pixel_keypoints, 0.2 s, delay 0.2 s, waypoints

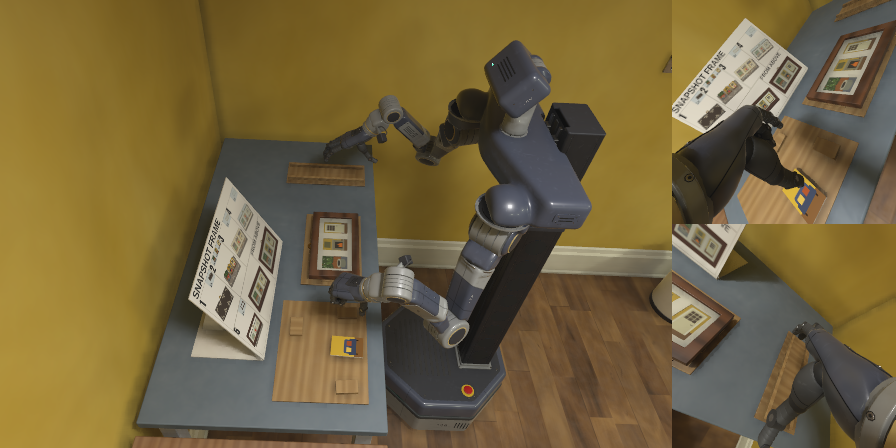R 48 -209 1619, -4 69 72, -100 -4 -2, 96, tips 15 -36 106, 21 130 107, 4 130 108, -13 131 105, -31 125 83. L 28 201 1236, -12 65 75, 80 51 -31, 57, tips 15 3 125, 15 -96 126, 6 -44 74, -10 -40 66, -21 -39 59. Base. Camera 1951, 4 -70 -72

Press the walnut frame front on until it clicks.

done
